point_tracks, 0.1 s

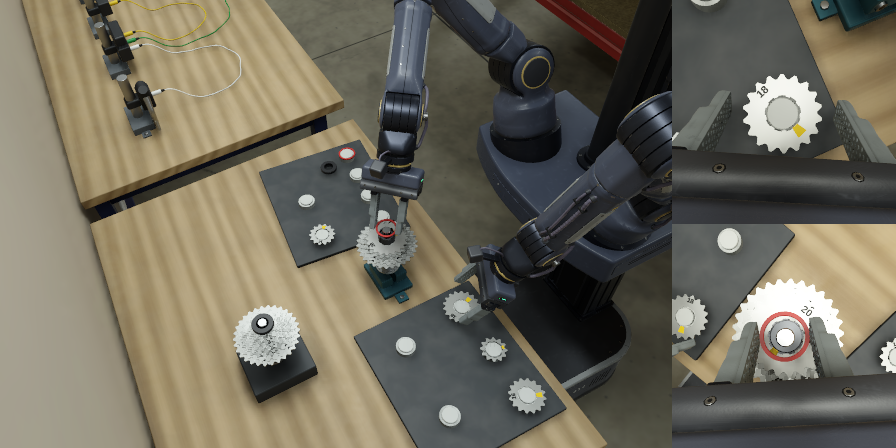R 99 2 1178, -8 90 44, -94 -22 28, 41. L 258 150 1213, -47 54 71, 3 -79 61, 86. Base. Camera 1123, -8 -62 -78
0: (392.7, 166.5, 1.125)
1: (400.3, 227.3, 1.169)
2: (370.4, 220.5, 1.186)
10: (502.1, 268.8, 1.128)
11: (460.0, 275.3, 1.245)
12: (465.6, 320.7, 1.180)
base: (0.000, 0.000, 0.000)

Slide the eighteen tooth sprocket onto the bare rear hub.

0: (392.7, 167.5, 1.127)
1: (397.9, 227.5, 1.173)
2: (372.7, 221.8, 1.187)
10: (501.7, 269.6, 1.130)
11: (459.8, 276.1, 1.247)
12: (465.3, 321.4, 1.182)
